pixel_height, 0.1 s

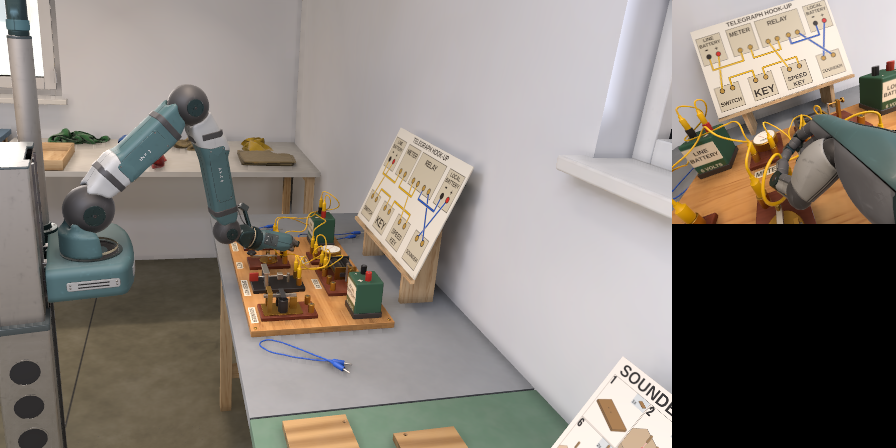R -100 669 1682, 22 52 83, 97 -2 -24, 0, tips 19 39 104, 20 52 106, 6 45 63. Base. Camera 755, 2 33 94, 100 -7 0

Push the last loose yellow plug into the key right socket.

R285248074499500502500t502522485i505478484m500500500 B500500500
